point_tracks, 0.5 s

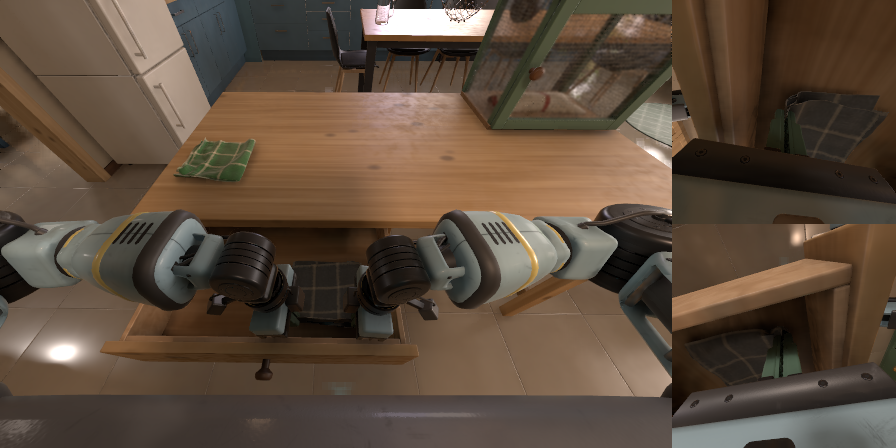R 43 194 453, -18 64 75, -2 76 -65, 2. L -87 192 454, 17 65 74, 2 -75 66, 3. Base. Head 0 52. Camera 1192, 0 -62 -79
0: (374.5, 295.1, 0.363)
1: (356.0, 313.4, 0.460)
2: (356.4, 324.6, 0.446)
10: (269.6, 292.7, 0.366)
11: (293.1, 311.9, 0.462)
12: (291.4, 323.5, 0.447)
base: (0.000, 0.000, 0.000)
head: (0.001, 0.907)

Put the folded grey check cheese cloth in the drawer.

0: (374.4, 295.3, 0.364)
1: (355.8, 311.3, 0.464)
2: (356.5, 328.2, 0.442)
10: (269.7, 292.8, 0.366)
11: (293.5, 309.8, 0.466)
12: (291.0, 326.8, 0.444)
